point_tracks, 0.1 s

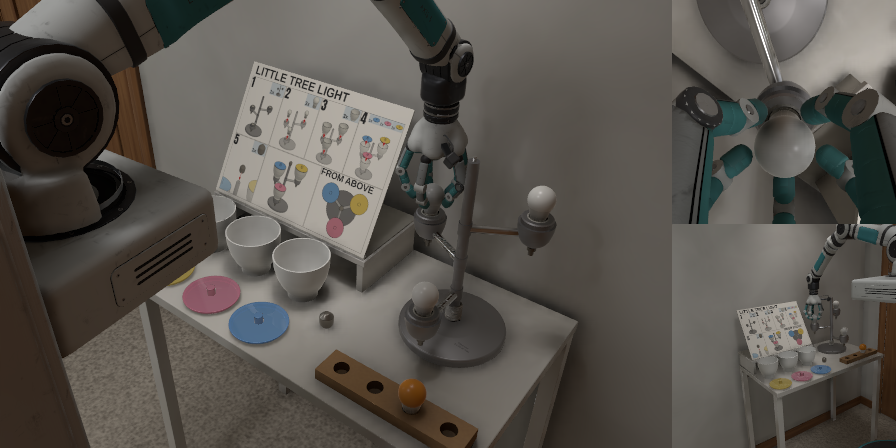R 177 -57 1182, 0 83 55, -65 -42 63, 51, tips 0 -33 147, 32 -11 147, 20 27 147, -20 28 147, -32 -11 147. Base. Camera 845, 0 -83 -55
0: (437.8, 131.9, 1.115)
1: (446.7, 199.5, 1.159)
2: (417.6, 184.3, 1.204)
3: (0.000, -0.033, 0.147)
4: (0.032, -0.011, 0.147)
5: (0.020, 0.027, 0.147)
6: (-0.020, 0.028, 0.147)
7: (-0.032, -0.011, 0.147)
base: (0.000, 0.000, 0.000)

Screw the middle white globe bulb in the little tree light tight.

0: (437.9, 131.9, 1.115)
1: (445.1, 198.8, 1.161)
2: (419.2, 185.0, 1.202)
3: (0.000, -0.028, 0.147)
4: (0.027, -0.009, 0.147)
5: (0.017, 0.024, 0.147)
6: (-0.018, 0.024, 0.147)
7: (-0.027, -0.009, 0.147)
